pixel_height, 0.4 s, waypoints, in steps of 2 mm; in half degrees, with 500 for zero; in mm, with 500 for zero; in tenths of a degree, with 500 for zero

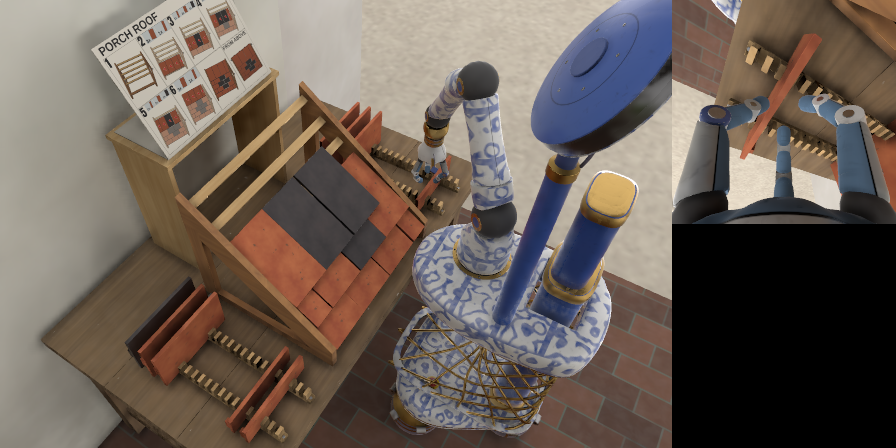R 280 1360 1306, 0 100 -1, -84 0 54, 40, tips 0 -28 147, 24 14 147, -24 14 147. Base. Camera 2173, -1 78 63, 100 1 0

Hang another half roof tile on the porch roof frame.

R431176390500500500487t500507500i495497500m505498500
